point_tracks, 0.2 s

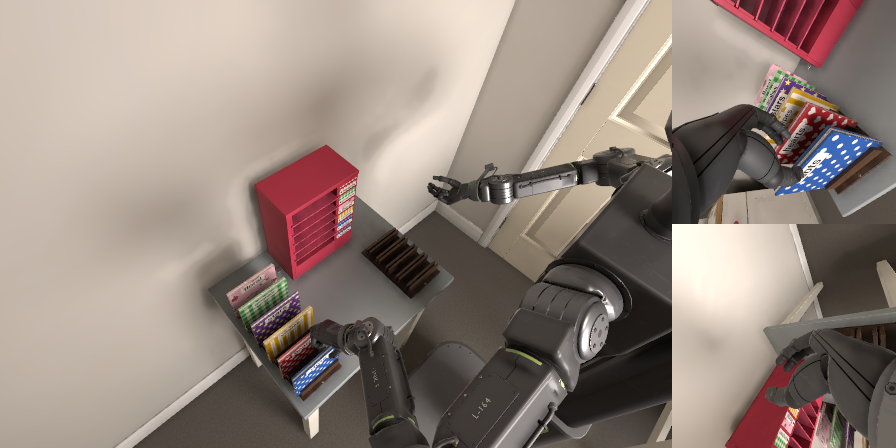R 312 -132 1173, -91 -41 9, -14 50 85, 29, tips 13 18 105, 20 61 106, 5 60 105, -8 33 55, -18 32 50. L -28 298 891, -29 74 61, 67 61 -42, 38, tips 13 -14 104, 20 -65 105, 5 -65 105, -8 -33 56, -18 -33 51. Base. Camera 1076, 4 -60 -80
0: (468.1, 196.8, 1.162)
1: (435.7, 176.8, 1.152)
2: (430.0, 186.1, 1.194)
3: (0.013, 0.018, 0.105)
4: (0.020, 0.061, 0.106)
5: (0.005, 0.060, 0.105)
6: (-0.008, 0.033, 0.055)
7: (-0.018, 0.032, 0.050)
10: (338.2, 317.1, 0.818)
11: (331.5, 355.0, 0.879)
12: (315.8, 337.0, 0.903)
13: (0.013, -0.014, 0.104)
14: (0.020, -0.065, 0.105)
15: (0.005, -0.065, 0.105)
16: (-0.008, -0.033, 0.056)
17: (-0.018, -0.033, 0.051)
base: (0.000, 0.000, 0.000)

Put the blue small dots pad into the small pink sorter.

0: (468.1, 196.8, 1.162)
1: (435.7, 176.9, 1.152)
2: (430.0, 186.1, 1.194)
3: (0.013, 0.019, 0.104)
4: (0.020, 0.061, 0.105)
10: (338.8, 317.8, 0.821)
11: (332.0, 356.1, 0.880)
12: (316.3, 337.9, 0.905)
16: (-0.009, -0.034, 0.056)
17: (-0.017, -0.033, 0.050)
